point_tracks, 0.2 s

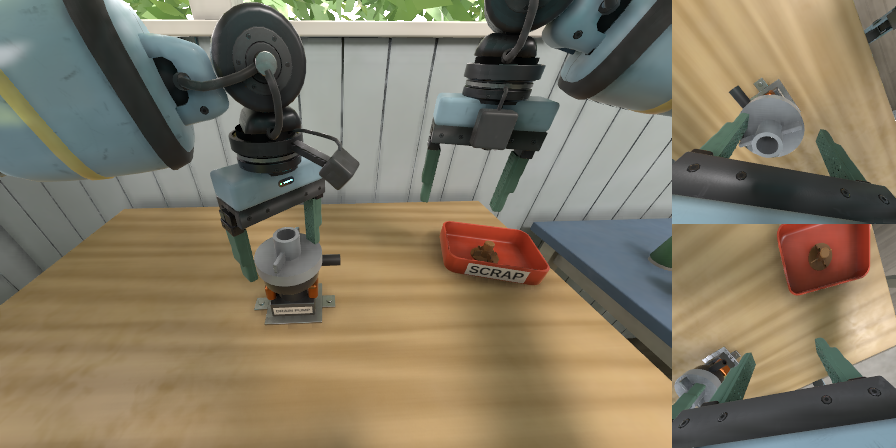R 170 -38 337, -1 82 57, 96 16 -22, 80. L -69 35 327, -1 82 57, -70 40 -59, 90. Base. Camera 350, 0 -83 -56
0: (492.2, 96.7, 0.269)
1: (421.5, 190.3, 0.348)
2: (500.9, 200.0, 0.326)
10: (269.9, 161.6, 0.258)
11: (244.5, 270.8, 0.295)
12: (314.0, 231.5, 0.359)
base: (0.000, 0.000, 0.000)

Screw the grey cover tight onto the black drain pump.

0: (492.5, 96.9, 0.269)
1: (421.8, 190.4, 0.348)
2: (501.1, 200.1, 0.327)
10: (259.4, 181.0, 0.228)
11: (234.3, 302.0, 0.262)
12: (308.7, 250.1, 0.332)
